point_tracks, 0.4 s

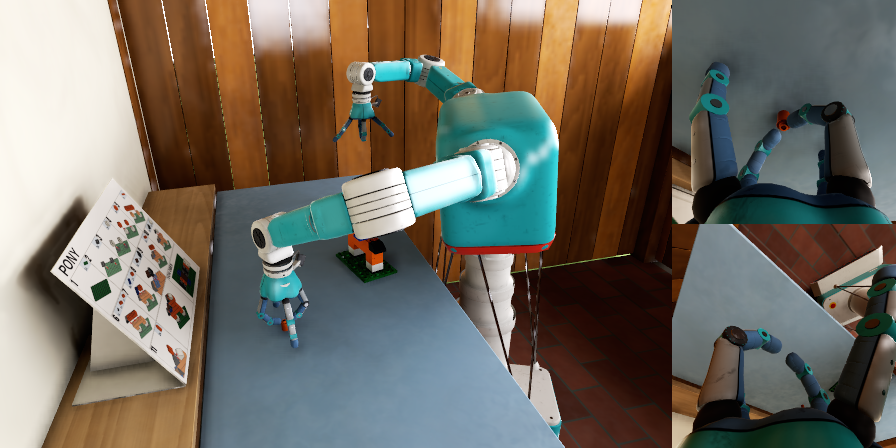R 88 -277 1622, 5 90 43, 8 43 -90, 11, tips 0 -13 111, 96 0 108, 0 12 111, -92 0 112. L -109 209 1047, 5 90 43, 94 -19 29, 14, tips 0 14 112, 75 0 122, 0 -14 111, -76 0 122. Base. Camera 651, -5 -90 -43
0: (360.7, 102.6, 1.570)
1: (361.0, 137.8, 1.636)
2: (362.3, 140.4, 1.608)
3: (0.000, -0.013, 0.111)
4: (0.096, 0.000, 0.108)
5: (0.000, 0.012, 0.111)
6: (-0.092, 0.000, 0.112)
10: (278.1, 272.7, 0.995)
11: (291.5, 318.9, 1.052)
12: (275.9, 322.9, 1.042)
13: (0.000, 0.014, 0.112)
14: (0.075, 0.000, 0.122)
15: (0.000, -0.014, 0.111)
16: (-0.076, 0.000, 0.122)
base: (0.000, 0.000, 0.000)

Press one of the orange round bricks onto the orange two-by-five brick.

5: (0.000, 0.013, 0.111)
6: (-0.095, 0.000, 0.109)
10: (278.1, 272.6, 0.995)
11: (292.6, 318.6, 1.052)
12: (274.7, 323.2, 1.041)
13: (0.000, 0.016, 0.111)
14: (0.092, 0.000, 0.112)
15: (0.000, -0.016, 0.112)
16: (-0.092, 0.000, 0.112)
base: (0.000, 0.000, 0.001)
